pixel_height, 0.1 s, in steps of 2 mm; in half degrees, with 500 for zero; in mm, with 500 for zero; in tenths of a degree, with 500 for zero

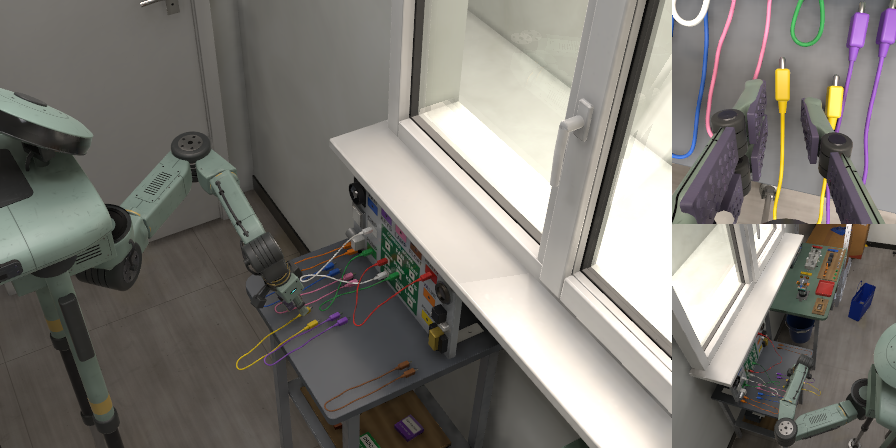R -111 1554 1406, 25 94 23, 66 0 -75, 24. Base. Camera 2361, -1 68 74, 100 1 0

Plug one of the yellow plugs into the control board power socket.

R300309392500500500500 B500500500
